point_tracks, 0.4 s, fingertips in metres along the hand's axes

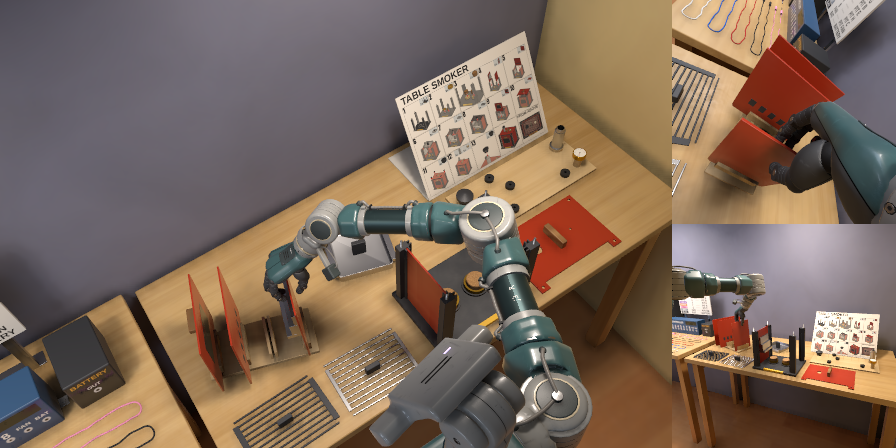R -99 147 1485, 8 59 81, -97 25 -8, 21, tips 15 28 124, 24 65 126, 6 64 125, -10 40 66, -21 39 59. Base. Camera 1477, -9 -58 -81
0: (281.5, 260.5, 1.388)
1: (298.7, 288.2, 1.486)
2: (280.1, 293.0, 1.483)
3 thumb: (0.015, 0.028, 0.124)
4 index: (0.024, 0.065, 0.126)
5 middle: (0.006, 0.064, 0.125)
6 ring: (-0.010, 0.040, 0.066)
7 little: (-0.021, 0.039, 0.059)
base: (0.000, 0.000, 0.000)

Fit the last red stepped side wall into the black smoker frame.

0: (281.5, 260.5, 1.388)
1: (295.9, 288.9, 1.486)
2: (283.0, 292.3, 1.483)
3 thumb: (0.015, 0.033, 0.124)
4 index: (0.024, 0.055, 0.126)
5 middle: (0.006, 0.056, 0.125)
